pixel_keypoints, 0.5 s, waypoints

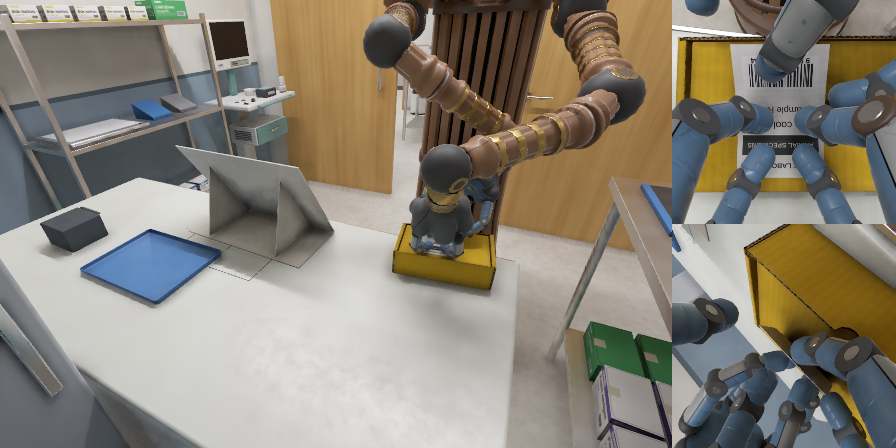R 267 -13 855, -70 71 -5, 62 58 -53, 100, tips 0 -60 179, 18 3 181, 0 60 179, -22 1 180. L 243 39 806, 21 46 86, 85 -52 7, 28, tips 0 25 179, 25 0 179, 2 -22 177, -22 2 177. Base. Camera 549, -4 -86 -52

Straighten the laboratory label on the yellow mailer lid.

R635441501586473499621510504t500501500i500500500m500500500r500500500 L602488504609515503589533503t500500500i500500500m494492504r492495504 B500500500
